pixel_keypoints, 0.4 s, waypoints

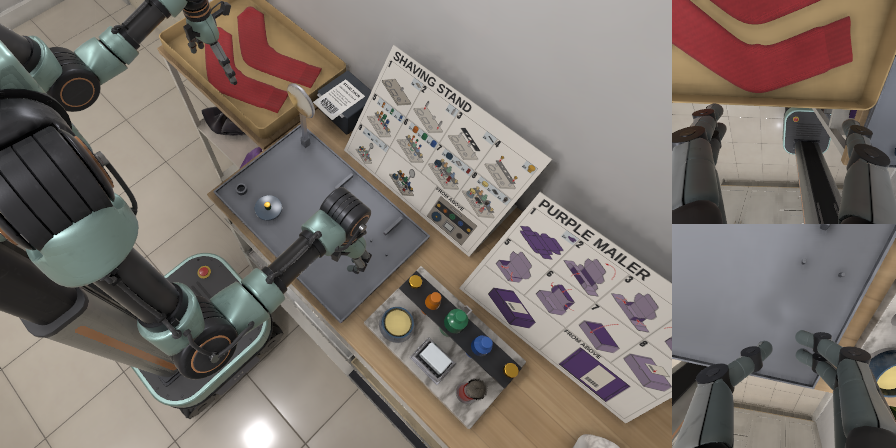R 19 78 1025, 1 42 91, 89 41 -20, 25, tips 0 -22 146, 12 21 147, -12 21 147. L -306 -407 1156, 0 42 91, 69 66 -30, 126, tips 0 75 145, 12 -74 147, -12 -74 147. Base. Camera 1032, 0 -41 -91

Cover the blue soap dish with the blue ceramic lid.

R504516509494539509514554508t500500500i500500500m500500500 L365200500396282500361234500 B500500500
